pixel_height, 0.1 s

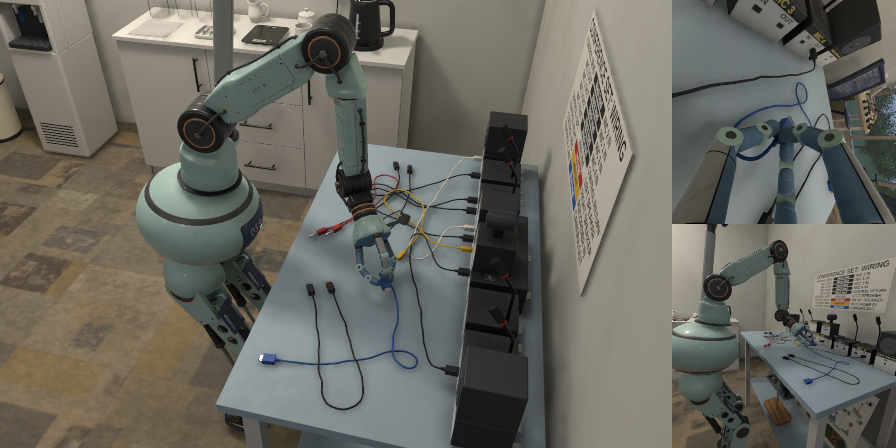R 112 952 997, 27 54 -80, -73 -42 -54, 9, tips 0 -14 147, 2 1 140, -15 13 147. Base. Camera 1027, 0 62 78, 100 0 0

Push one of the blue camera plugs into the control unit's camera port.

R395270073500472499491t500515493i495497497m517483488 B500500500
